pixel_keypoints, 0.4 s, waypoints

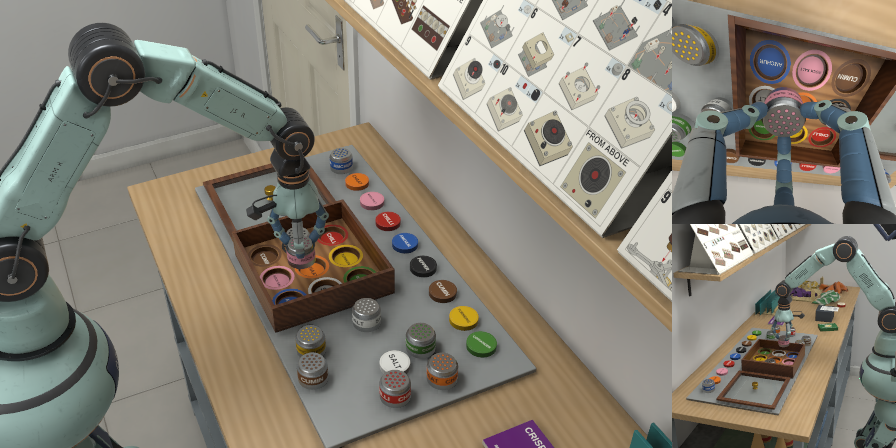R -71 35 1638, 5 78 63, -6 -63 78, 43, tips 0 -30 146, 25 15 146, -26 15 146. Base. Camera 2052, -5 -78 -62

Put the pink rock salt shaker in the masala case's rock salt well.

R430450519436533522436510514t500514495i482490493m519489492 B500500500
